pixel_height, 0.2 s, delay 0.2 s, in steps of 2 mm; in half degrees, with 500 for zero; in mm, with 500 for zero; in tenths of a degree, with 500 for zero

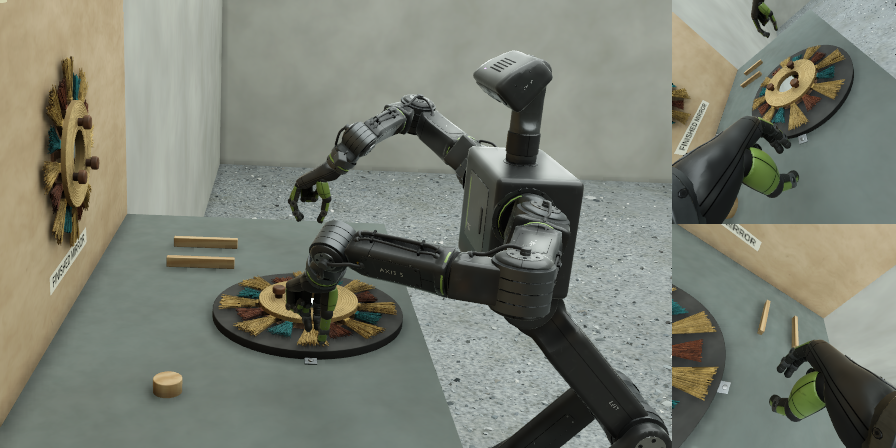R -26 608 1909, 0 100 0, -97 0 25, 34, tips 15 22 124, 24 71 125, 7 71 125, -10 40 66, -21 39 60. L 5 638 1350, 0 100 0, 32 0 -95, 35, tips 16 -22 124, 23 -72 126, 7 -72 125, -10 -41 66, -21 -39 60. Base. Camera 1580, 2 31 95, 100 -6 0

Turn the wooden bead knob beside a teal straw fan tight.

done
